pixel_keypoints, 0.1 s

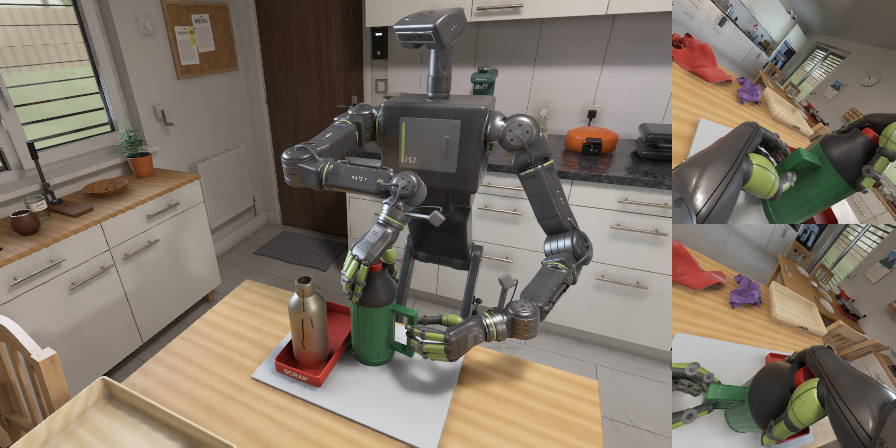R 84 136 847, 5 90 44, -83 28 -47, 96, tips 12 -9 124, 22 103 125, 4 103 126, -12 100 122, -28 98 105. L 168 217 832, -85 -6 52, 50 -41 77, 16, tips 16 -32 124, 23 -63 126, 4 -64 125, -14 -64 122, -27 -59 110. Base. Camera 703, -5 -89 -45

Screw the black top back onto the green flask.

R536521499555582495517606507t513538503i497480504m499490501r500497501l500500500 L635667502579645495575654509t503471488i498519493m501511496r501505498l500500500 B500500500
